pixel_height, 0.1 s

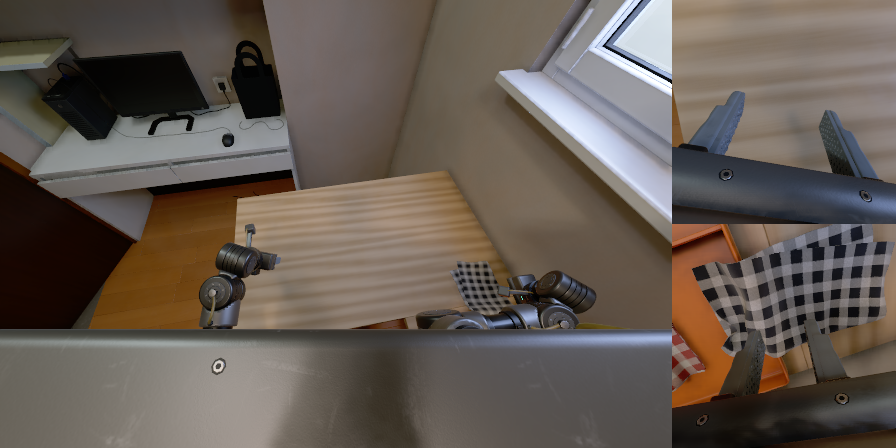R 529 717 168, 6 99 14, -11 -14 98, 38. L -233 698 301, 3 91 42, 98 5 -17, 70. Base. Head 0 58. Camera 844, 0 85 53, 100 0 0

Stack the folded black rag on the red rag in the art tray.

R498287128500504504500 L265257146 B500500500
